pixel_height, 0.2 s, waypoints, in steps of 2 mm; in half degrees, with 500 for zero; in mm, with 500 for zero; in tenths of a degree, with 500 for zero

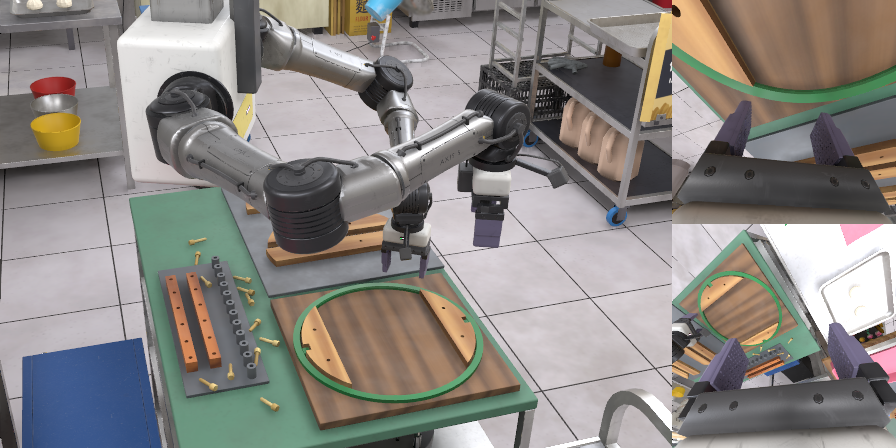R 241 701 1200, 0 100 0, -10 0 -100, 94. L 165 1068 1633, 0 100 0, -96 0 28, 70. Base. Camera 1982, 1 51 86, 100 -1 0

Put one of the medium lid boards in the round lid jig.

R484220641500500500500 L385252456501525500500 B500500500
